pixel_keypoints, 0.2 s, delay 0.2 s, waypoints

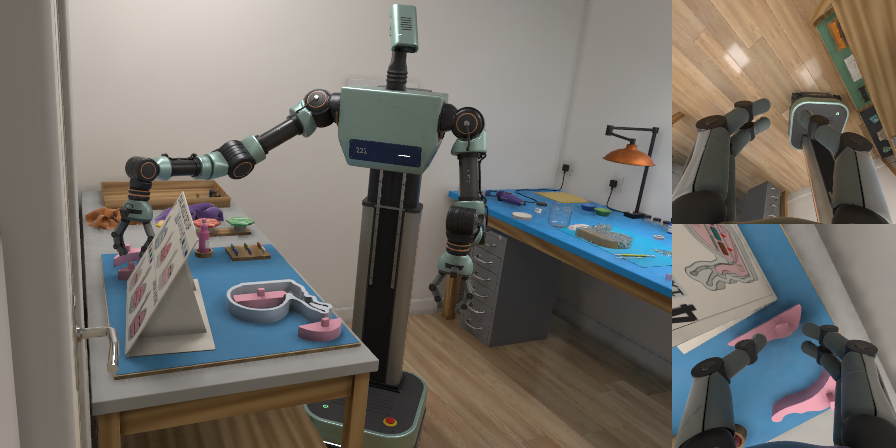R -577 77 1692, -14 99 9, -98 -15 10, 38, tips 0 -28 145, 12 27 147, -12 27 147. L 303 214 1587, -8 95 29, -95 -15 26, 30, tips 0 24 146, 12 -23 147, -12 -23 147. Base. Camera 691, 8 -96 -29

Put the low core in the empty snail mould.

R302489503304553503291550502t500508500i500492500m500491500 L618555500604616499619621501t500501500i500500500m500500500 B500500500
